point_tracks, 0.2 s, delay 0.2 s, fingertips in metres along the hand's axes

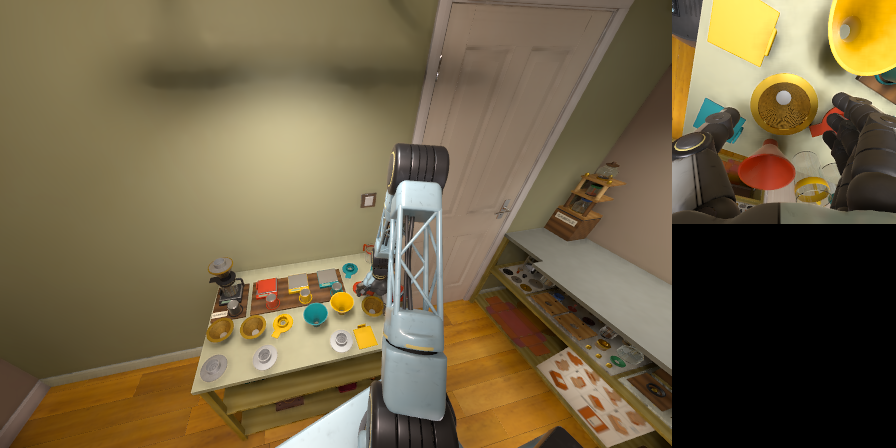R 179 360 1055, -2 81 59, -61 -48 64, 121, tips 0 -74 176, 30 72 179, 0 71 179, -30 72 178. Base. Camera 1000, 0 -82 -58
0: (376.3, 282.9, 0.984)
1: (384.3, 310.3, 1.010)
2: (362.8, 289.4, 1.100)
3 thumb: (0.000, -0.074, 0.176)
4 index: (0.030, 0.072, 0.179)
5 middle: (0.000, 0.071, 0.179)
6 ring: (-0.030, 0.072, 0.178)
base: (0.000, 0.000, 0.000)

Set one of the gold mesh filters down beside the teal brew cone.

0: (375.8, 283.1, 0.986)
1: (384.0, 310.6, 1.011)
2: (362.6, 289.6, 1.102)
5 middle: (0.000, 0.072, 0.178)
